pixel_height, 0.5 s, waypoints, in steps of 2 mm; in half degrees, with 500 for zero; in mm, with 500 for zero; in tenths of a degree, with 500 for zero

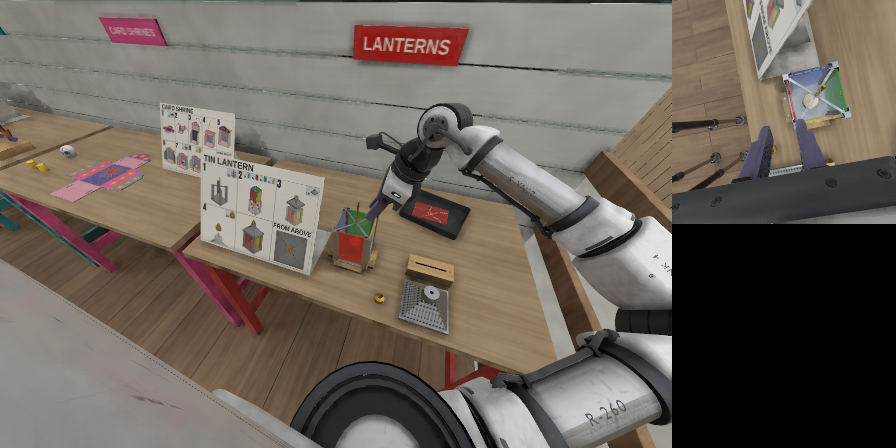R 86 347 389, -38 91 14, 33 0 94, 28. Base. Camera 1406, 0 71 70, 100 0 0

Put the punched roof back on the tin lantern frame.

R442247519486499459539 B500500500
